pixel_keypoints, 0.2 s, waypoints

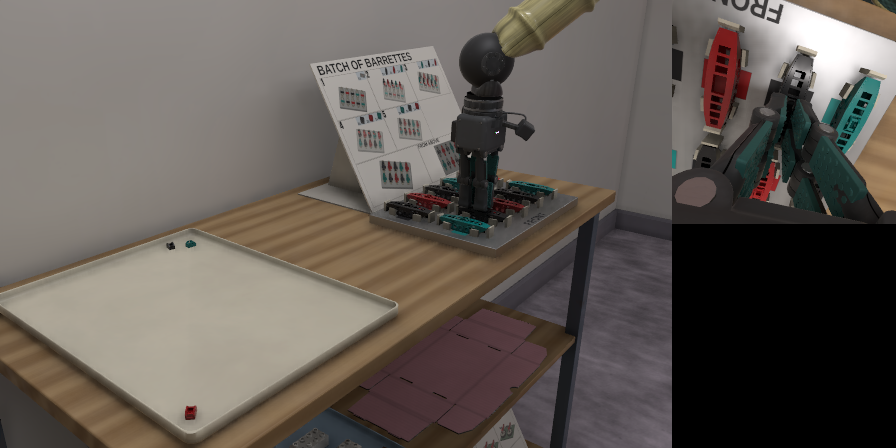R 243 -46 1116, 0 93 36, -64 27 -71, 9. Base. Camera 411, -1 -93 -35

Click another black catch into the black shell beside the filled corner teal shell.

R643359501641459499635463504 B500500500
